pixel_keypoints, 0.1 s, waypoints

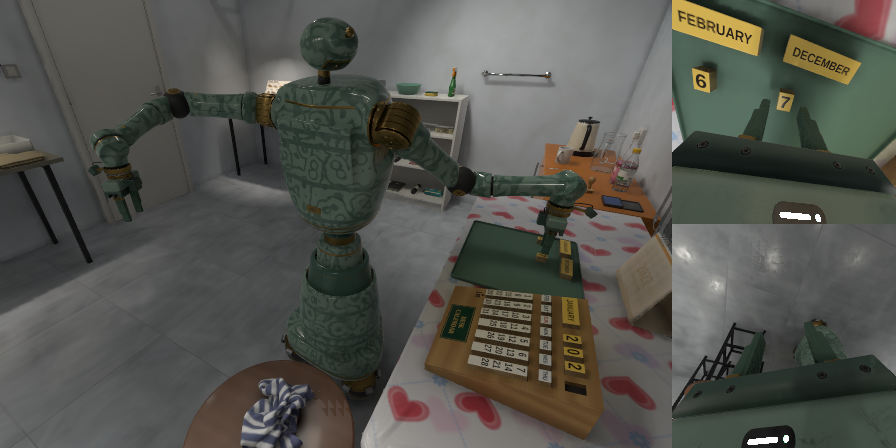R -629 -34 996, 1 88 48, -1 -48 88, 55. L 670 73 1030, 1 88 48, -47 43 -77, 39. Base. Camera 1369, -1 -88 -48

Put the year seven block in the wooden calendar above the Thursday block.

R285427500291490500304474500 L716496512705550512704537511
